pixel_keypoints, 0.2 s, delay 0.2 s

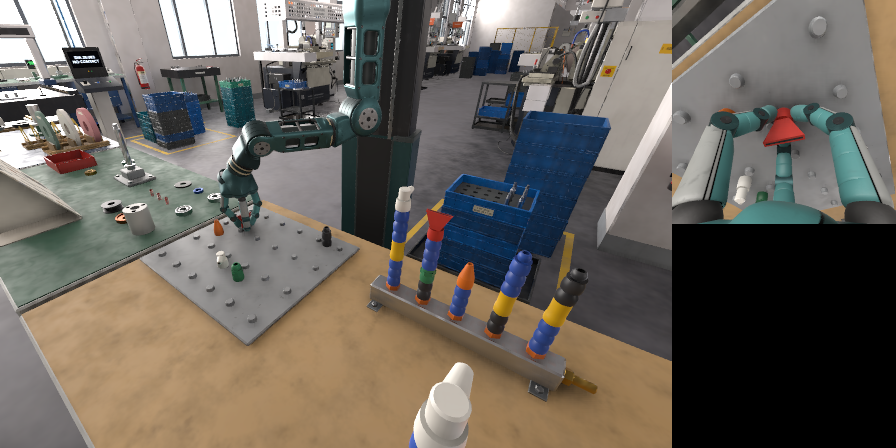R -247 -2 819, 1 85 52, 99 6 -11, 18, tips 0 -18 152, 15 9 152, -15 9 152. Base. Camera 438, -1 -85 -52

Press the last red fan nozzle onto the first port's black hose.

R401430454406493456414494459t500518491i476486484m521487486
